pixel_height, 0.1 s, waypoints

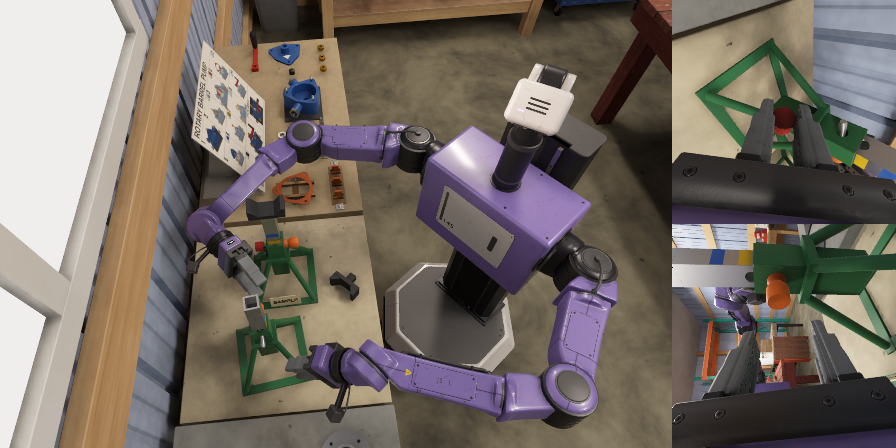R -207 932 448, 66 14 -74, -27 96 -6, 54. L -109 963 269, -74 65 16, -61 -76 24, 23. Base. Camera 1114, -2 83 55, 100 3 0

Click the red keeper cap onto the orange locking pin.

R256285182500501501500 L271370180546496491477 B500500500
